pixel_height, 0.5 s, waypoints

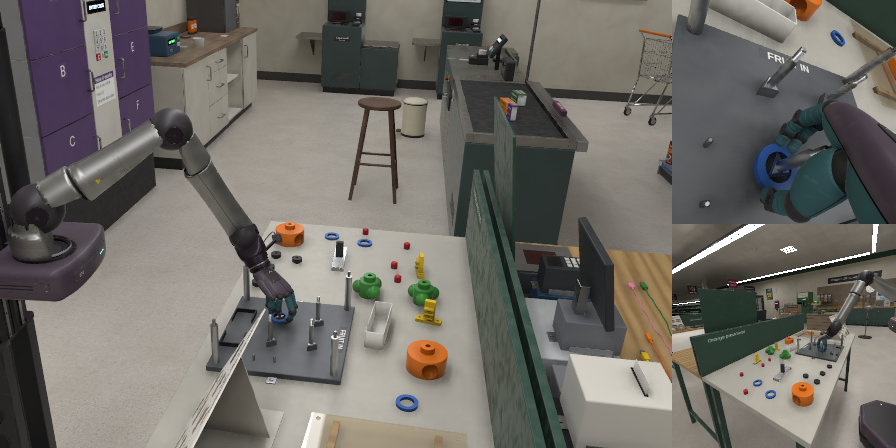R -119 926 1478, 0 100 1, 80 1 -60, 44, tips 15 17 124, 24 75 126, 6 76 125, -10 42 56, -22 42 51. Base. Camera 964, 1 40 91, 100 -4 0

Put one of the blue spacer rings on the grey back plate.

R279315031500500500485t500502500i500499500m500499500r500500500l501500501
